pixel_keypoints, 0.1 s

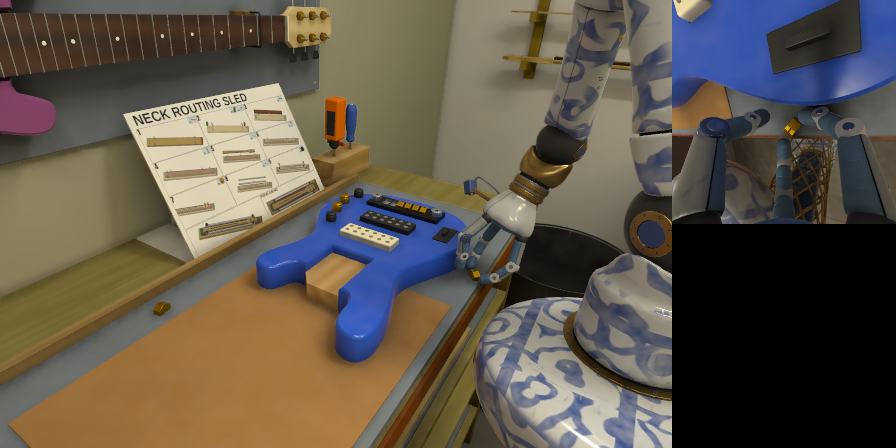R 245 77 798, -48 83 30, 85 35 40, 38, tips 0 -27 146, 24 13 147, -23 13 146. Base. Camera 459, 3 -89 -45

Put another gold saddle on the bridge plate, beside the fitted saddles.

R675480501622555500648572502t500501500i500500499m500500500
